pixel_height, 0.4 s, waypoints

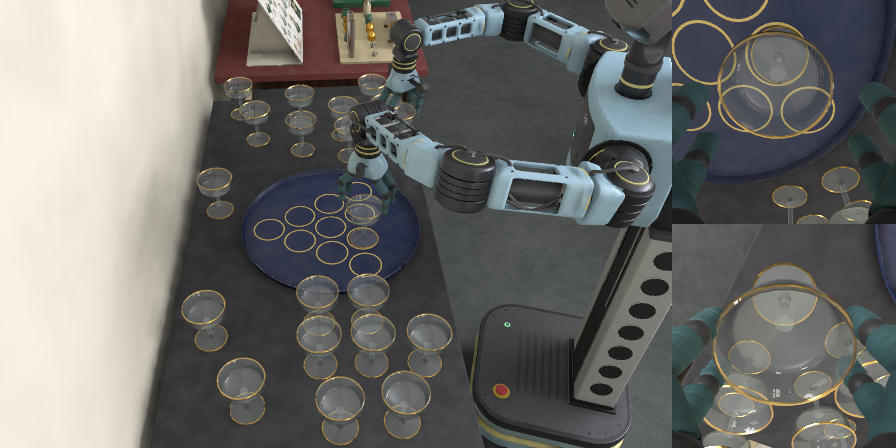R 163 921 1410, -1 100 0, -81 0 -58, 68, tips 19 -41 131, 19 43 131, -19 44 131, -19 -45 131. L 60 934 1074, -1 100 0, 89 1 -45, 91, tips 19 54 131, 19 -54 131, -19 -53 131, -19 54 131. Base. Camera 1080, -1 69 73, 100 1 0

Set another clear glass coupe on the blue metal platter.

R431120193499527499485t500507501i500488500m500487500r500514500 L381212169500534499500t500501500m500499500r500500500
